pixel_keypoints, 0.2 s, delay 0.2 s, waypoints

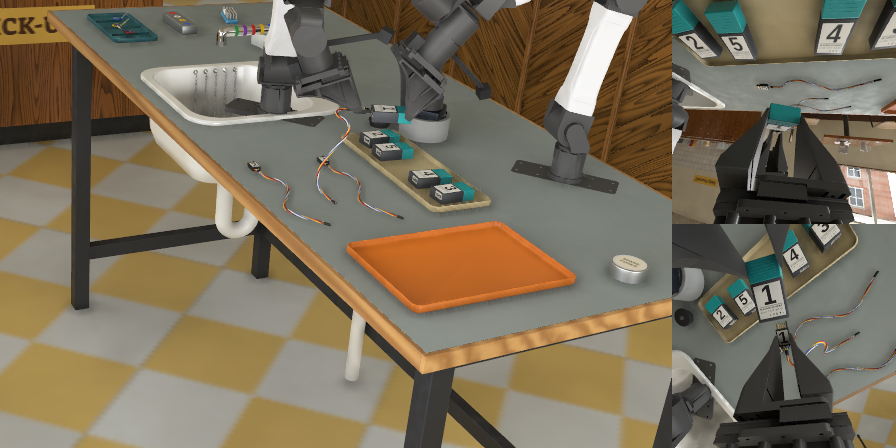R 37 -212 1984, 29 83 48, 4 49 -87, 15. L 131 -202 2004, -68 70 23, 14 43 -89, 38. Camera 783, 10 -90 -43

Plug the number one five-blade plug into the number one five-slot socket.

R500229500519316498520324502 L617257499574337502568324497
